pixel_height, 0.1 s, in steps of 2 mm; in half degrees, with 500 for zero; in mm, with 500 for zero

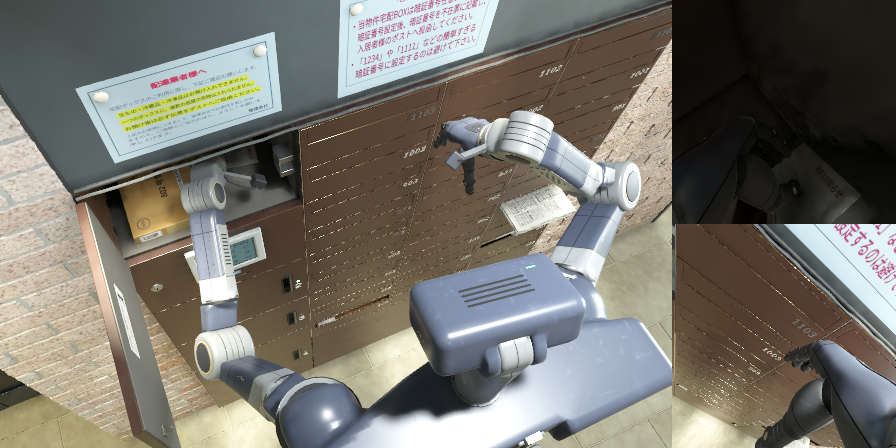R 240 909 651, 0 100 0, -40 0 92, 96, tips 15 -12 123, 21 106 124, 4 106 125, -13 107 122, -28 104 102. L -220 1036 825, 1 75 66, -2 66 -75, 30, tips 15 -25 124, 21 -69 125, 4 -69 125, -12 -70 122, -27 -72 109. Camera 2338, 1 87 50, 100 -2 0

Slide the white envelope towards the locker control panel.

R453164714 L234142650500500500501t500500500m500501500r500500500l500500500
